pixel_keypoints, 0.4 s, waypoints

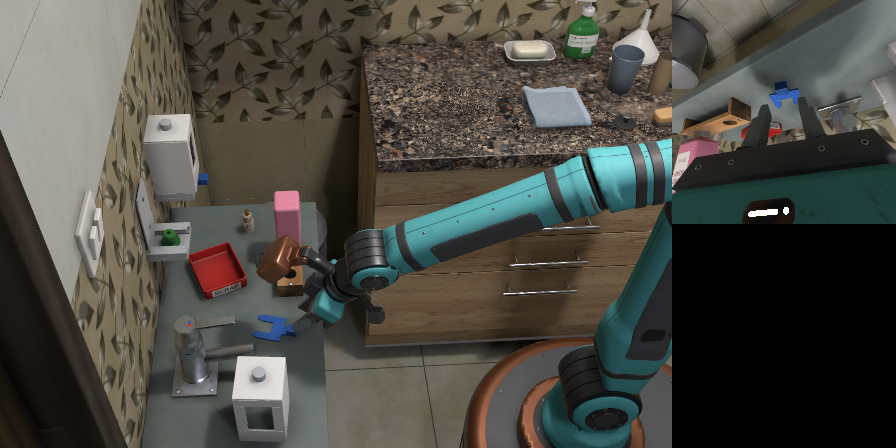R -62 170 1428, -54 49 68, -21 70 -68, 38. Camera 1202, 0 -70 -72

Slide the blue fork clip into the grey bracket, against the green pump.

R496601511465626509458660512
